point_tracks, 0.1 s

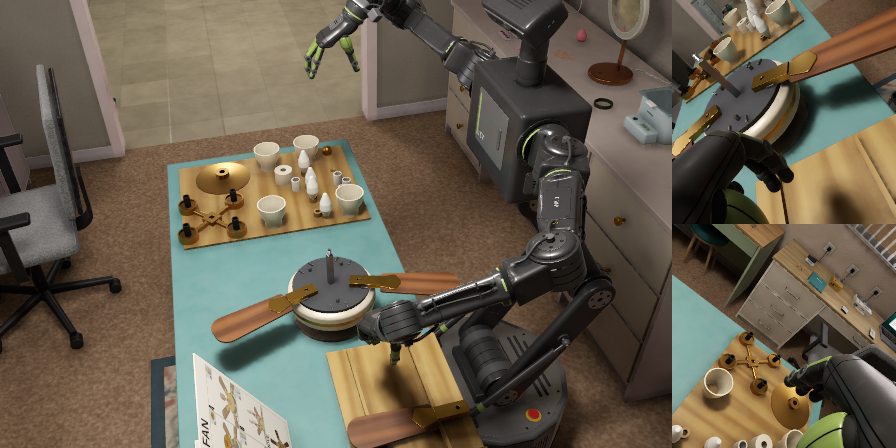R -6 -391 1736, 3 78 63, -98 16 -15, 96, tips 15 -12 123, 21 106 124, 4 106 125, -13 107 122, -28 104 102. L 107 259 1424, 7 76 64, 36 58 -73, 50, tips 15 -14 124, 23 -80 125, 6 -79 125, -10 -40 66, -21 -39 59. Base. Camera 1220, -4 -78 -63
0: (331.0, 24.5, 1.661)
1: (354.9, 66.7, 1.745)
2: (310.5, 72.6, 1.728)
3: (0.015, -0.012, 0.123)
4: (0.021, 0.106, 0.124)
5: (0.004, 0.106, 0.125)
6: (-0.013, 0.107, 0.122)
7: (-0.028, 0.104, 0.102)
10: (384.4, 307.5, 1.347)
11: (393.1, 358.9, 1.398)
12: (379.0, 335.0, 1.450)
13: (0.015, -0.014, 0.124)
14: (0.023, -0.080, 0.125)
15: (0.006, -0.079, 0.125)
16: (-0.010, -0.040, 0.066)
17: (-0.021, -0.039, 0.059)
base: (0.000, 0.000, 0.000)

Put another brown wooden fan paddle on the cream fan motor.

0: (331.0, 24.5, 1.660)
1: (354.8, 66.7, 1.745)
2: (310.4, 72.6, 1.727)
10: (403.8, 325.5, 1.330)
11: (412.1, 377.0, 1.380)
12: (398.6, 351.8, 1.433)
13: (0.015, -0.015, 0.124)
14: (0.024, -0.080, 0.125)
